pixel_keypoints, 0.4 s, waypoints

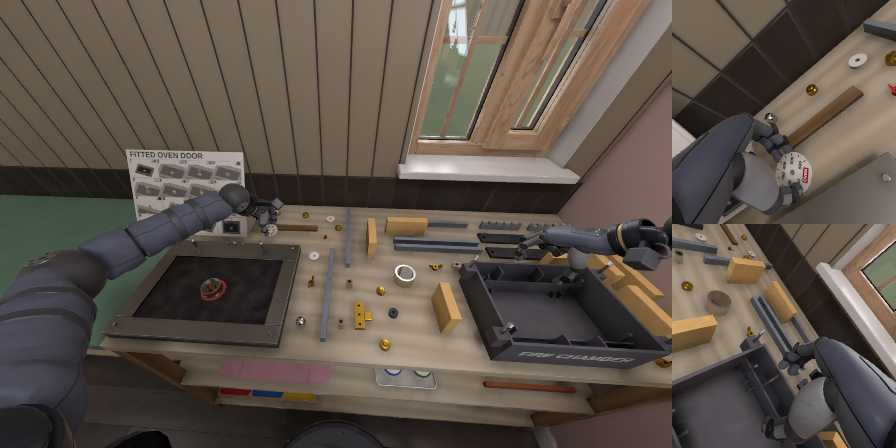R 463 98 509, 0 74 67, -45 -60 66, 63, tips 15 8 124, 23 86 126, 6 86 125, -10 40 66, -21 39 60. L -229 10 768, 0 74 67, -11 67 -73, 33, tips 15 -20 124, 23 -68 125, 6 -67 124, -10 -41 57, -22 -42 52. Base. Head 8 42. Camera 599, 0 -74 -67

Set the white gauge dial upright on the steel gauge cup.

R739505500723585496681543505t500500500m500500500r500501499l501499499 L402471429408522444416510430t501483496i499509498m500506498r499499499l500500499 B500500500 E497500
